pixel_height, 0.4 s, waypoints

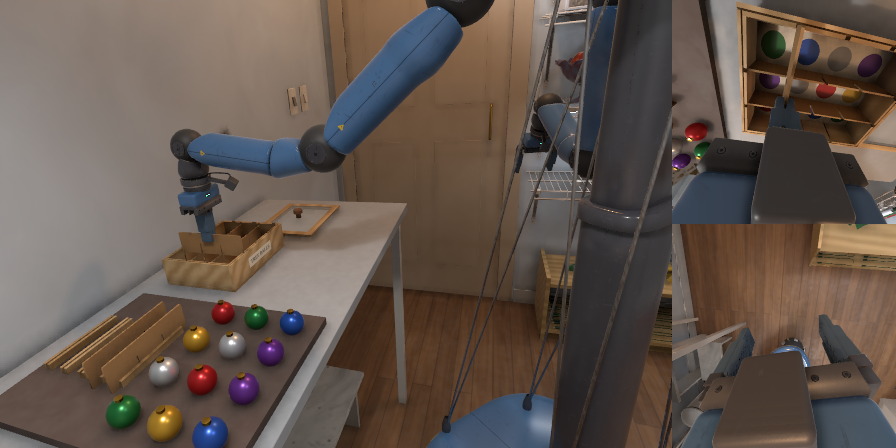R 632 397 1345, 3 94 34, 100 0 -9, 94. L -349 370 914, 0 100 0, 34 0 94, 2. Base. Camera 477, -4 37 93, 100 9 0

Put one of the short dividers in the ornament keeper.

R532166081 L209238100500500500498 B500500500
